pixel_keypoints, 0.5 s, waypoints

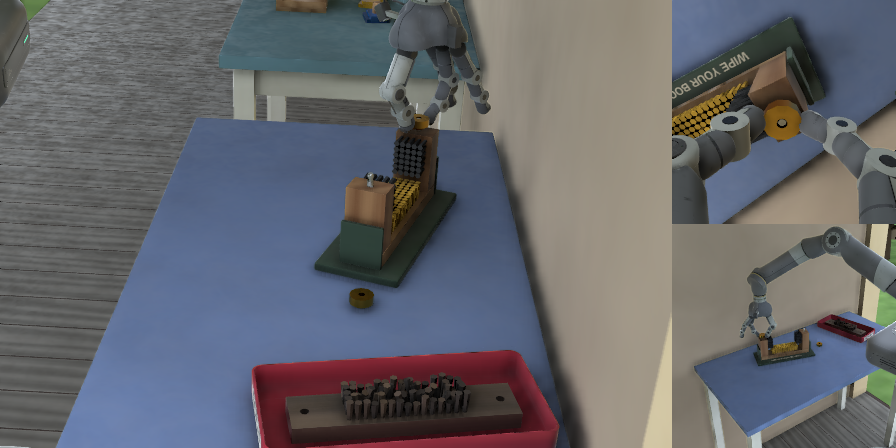R 127 -167 1595, -4 89 46, 77 -27 58, 25, tips 0 -27 176, 30 94 176, 0 21 177, -30 107 170. Camera 729, 4 -89 -46

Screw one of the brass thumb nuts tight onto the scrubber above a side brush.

R588219500572331511591336489t500514495i500500500m500481493r500497501
